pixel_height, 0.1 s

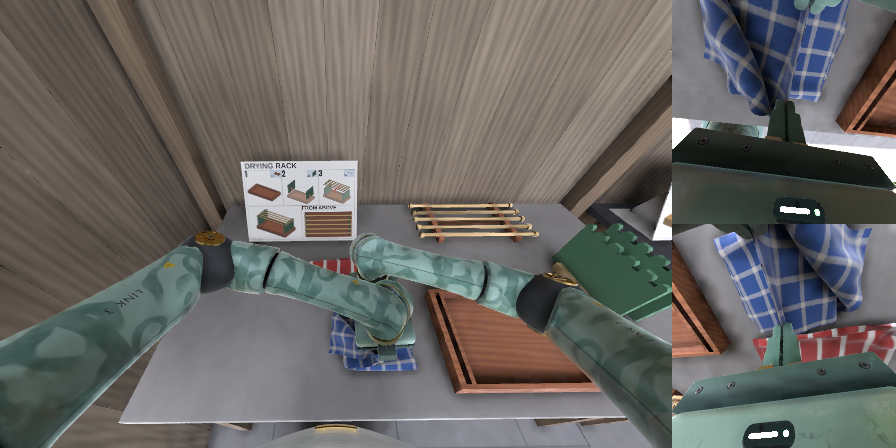R 103 565 283, 15 99 -1, -99 15 -3, 2. L 108 564 174, 13 99 1, 99 -13 2, 2. Base. Head 0 44. Camera 665, 0 69 72, 100 0 0

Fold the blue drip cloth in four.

R383306073501500498498 L393351073500500496499 B500500500
